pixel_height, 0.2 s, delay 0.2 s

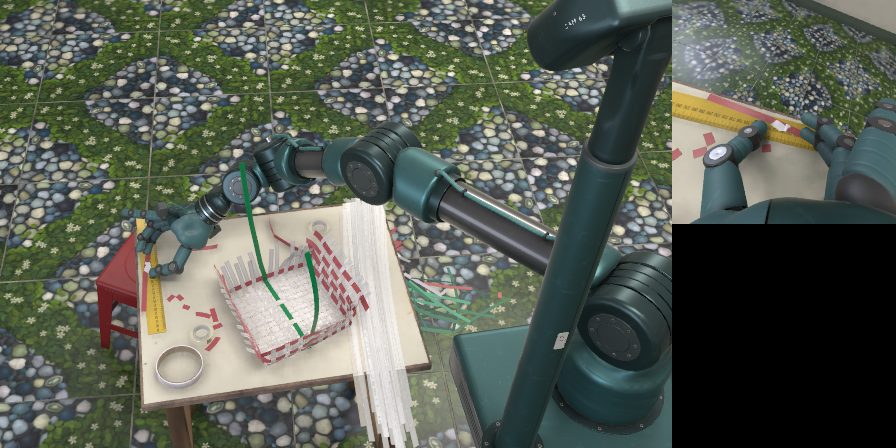R -334 1314 1139, -75 62 -24, -43 -17 89, 41, tips 0 -31 145, 35 101 131, 12 28 147, -12 28 146, -35 102 130. Camera 1339, 1 73 69, 100 -2 0

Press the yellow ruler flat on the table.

R153258022498514498502t500499501i500502499m500500500r500500500l500500500
